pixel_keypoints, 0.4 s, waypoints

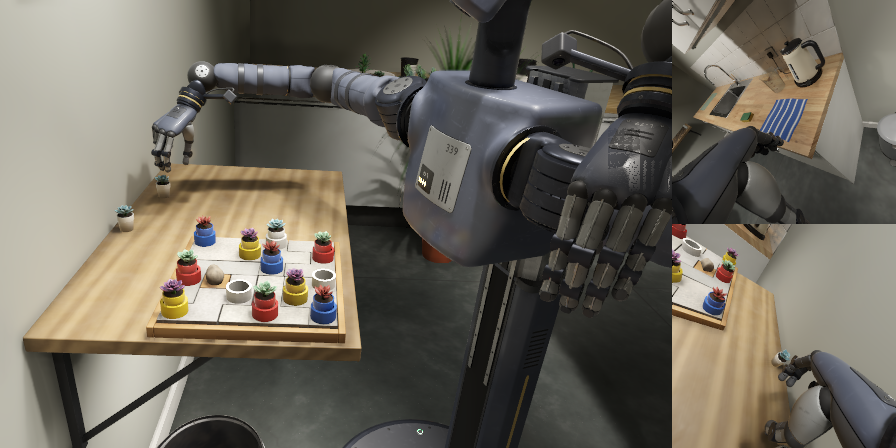R -388 -149 1250, -14 90 40, -46 30 -84, 54, tips 15 12 125, 24 81 125, 6 81 126, -10 40 66, -22 39 59. L 218 37 464, -6 90 43, 63 -30 72, 96, tips 15 12 123, 21 -106 124, 4 -106 125, -13 -107 122, -28 -104 102. Camera 1410, 6 -90 -43

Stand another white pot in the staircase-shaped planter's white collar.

R328335554338401549315407560t500499500i500499500m500500500r500500500l500500500 L778366499756528499719597499
